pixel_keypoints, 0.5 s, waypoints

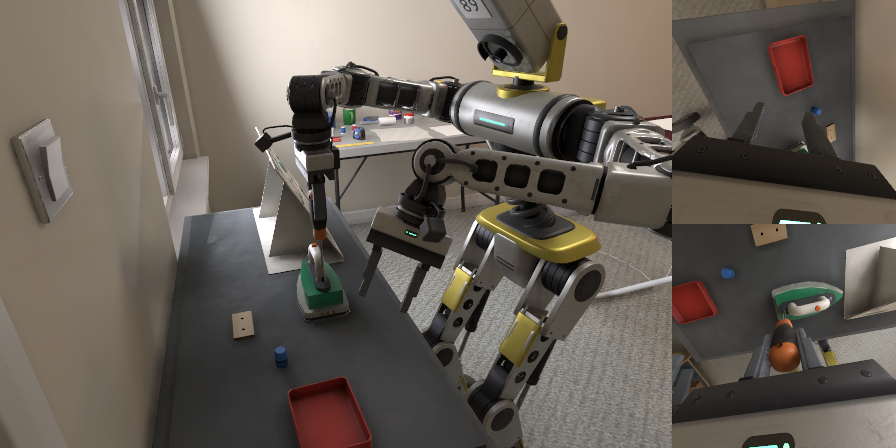R -35 -28 827, 5 90 43, -27 -41 87, 33. L 73 106 659, -33 92 24, -93 -36 9, 54. Base. Camera 574, -4 -90 -43

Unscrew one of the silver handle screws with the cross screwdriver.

R477384500487477525476476475 L577495500 B500500500
